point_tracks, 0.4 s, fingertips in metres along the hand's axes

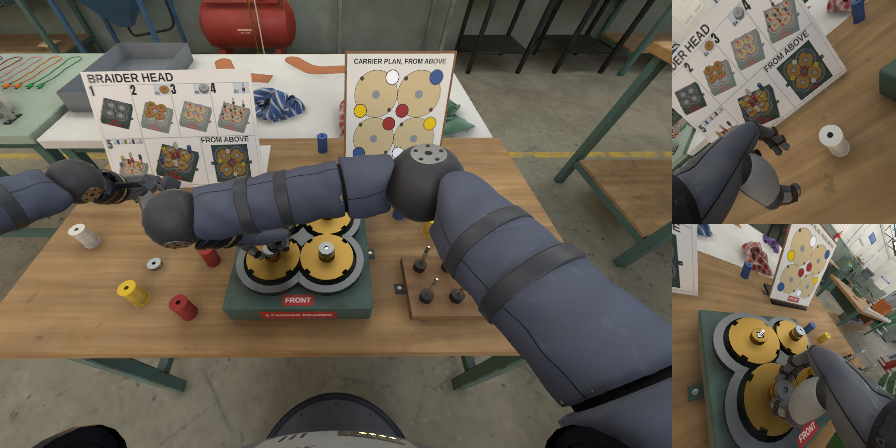R -132 48 550, 0 61 79, 73 -54 41, 24, tips 15 27 124, 24 63 125, 7 68 125, -10 41 61, -21 40 55. L -418 -32 676, 0 62 79, 4 78 -62, 50, tips 15 -14 124, 24 -79 126, 6 -79 125, -10 -40 66, -21 -39 59. Base. Head 0 52. Camera 572, 0 -62 -78
0: (254.5, 207.5, 0.455)
1: (259.3, 253.6, 0.541)
2: (277.6, 241.0, 0.559)
3 thumb: (0.015, 0.027, 0.124)
4 index: (0.024, 0.063, 0.125)
5 middle: (0.007, 0.068, 0.125)
6 ring: (-0.010, 0.041, 0.061)
7 little: (-0.021, 0.040, 0.055)
10: (135.8, 172.5, 0.582)
11: (158.6, 221.1, 0.654)
12: (168.5, 199.4, 0.698)
13 thumb: (0.015, -0.014, 0.124)
14 index: (0.024, -0.079, 0.126)
15 middle: (0.006, -0.079, 0.125)
16 ring: (-0.010, -0.040, 0.066)
17 little: (-0.021, -0.039, 0.059)
base: (0.000, 0.000, 0.000)
head: (0.000, 0.902)

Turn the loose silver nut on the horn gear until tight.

0: (255.1, 208.4, 0.457)
1: (256.1, 256.9, 0.539)
2: (281.4, 239.5, 0.564)
3 thumb: (0.015, 0.019, 0.124)
4 index: (0.023, 0.075, 0.125)
5 middle: (0.007, 0.075, 0.125)
6 ring: (-0.010, 0.041, 0.063)
7 little: (-0.022, 0.040, 0.057)
10: (135.9, 172.4, 0.582)
11: (158.7, 221.0, 0.655)
12: (168.6, 199.3, 0.698)
14 index: (0.023, -0.080, 0.126)
15 middle: (0.006, -0.080, 0.125)
17 little: (-0.021, -0.039, 0.060)
